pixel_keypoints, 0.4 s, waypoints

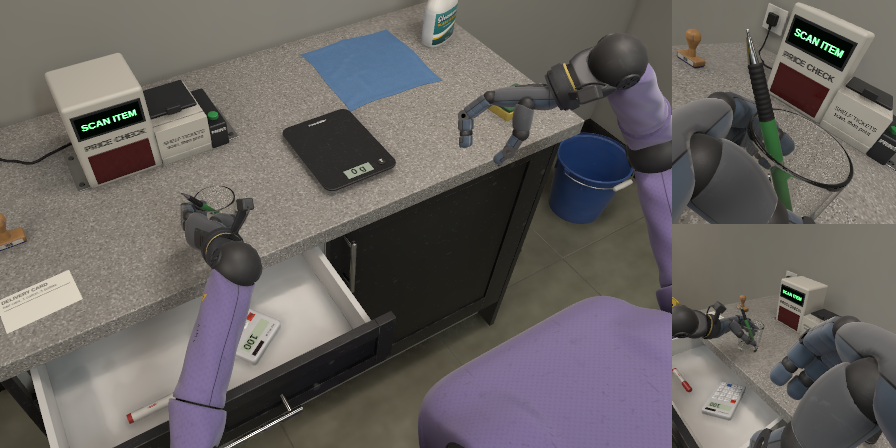R 213 -111 875, -40 84 36, -82 -50 27, 37, tips 17 14 106, 26 67 107, 7 67 107. L -202 -19 1056, 20 -28 94, 98 13 -17, 55, tips 17 -3 106, 26 -74 107, 7 -74 107. Camera 1790, 1 -67 -75

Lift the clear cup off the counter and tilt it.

R656295489629414522600391510t500502500i500498500m500498500 L386524456442520454412509464t501474499i500523495m500513498
